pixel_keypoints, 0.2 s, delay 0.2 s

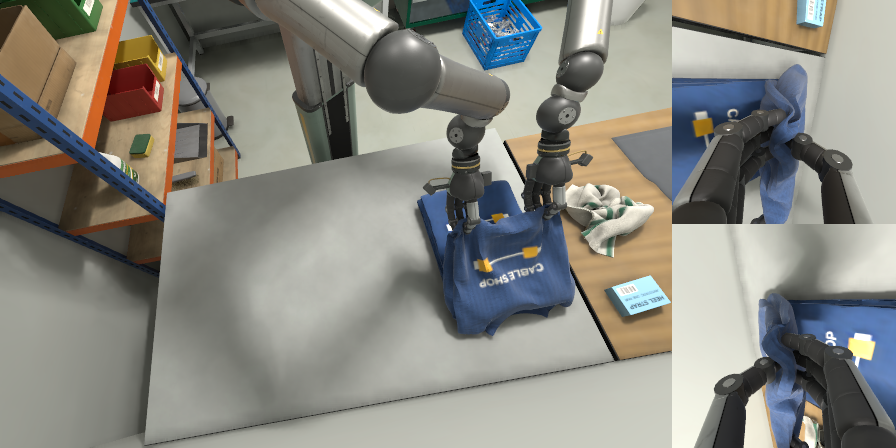R 320 7 759, 19 88 43, -7 -43 90, 4, tips 0 -7 143, 23 7 145, 0 15 147, -23 9 145. L 510 -27 750, 18 89 43, 7 42 -90, 5, tips 0 6 143, 23 -7 145, 0 -16 147, -23 -10 145. Base. Camera 1709, -10 -42 -90

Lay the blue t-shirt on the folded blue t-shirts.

R620424550621492556619488545t500508496i500498500m500491497r500497499 L700402552697472557692468547t500492496i500501499m500508497r500502499
